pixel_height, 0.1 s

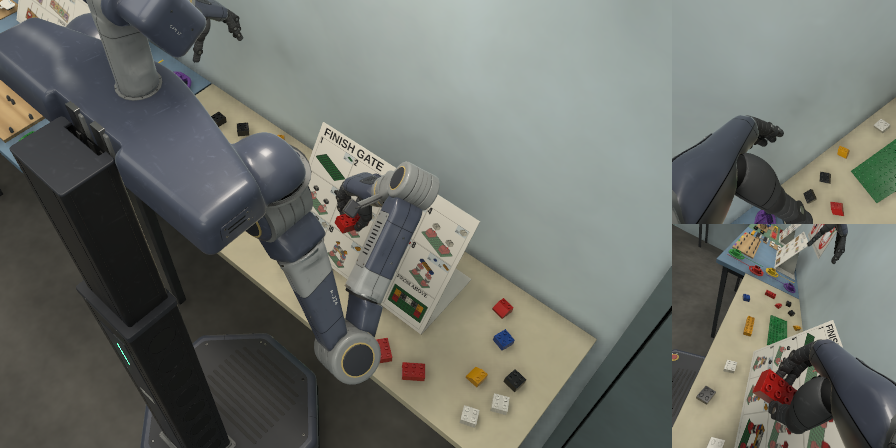R 27 1067 816, -13 99 -2, -51 -5 86, 26, tips 15 26 124, 24 67 125, 6 67 124, -10 43 56, -22 42 51. L -276 983 1247, 0 100 0, -73 0 -68, 96, tips 15 12 123, 21 -106 124, 4 -106 125, -13 -107 122, -28 -104 102. Base. Camera 1328, 0 80 60, 100 1 0

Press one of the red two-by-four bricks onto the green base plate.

R334204253502498498485t504530488i497484495m499485494r500500500l500500500 L217045344 B500500500
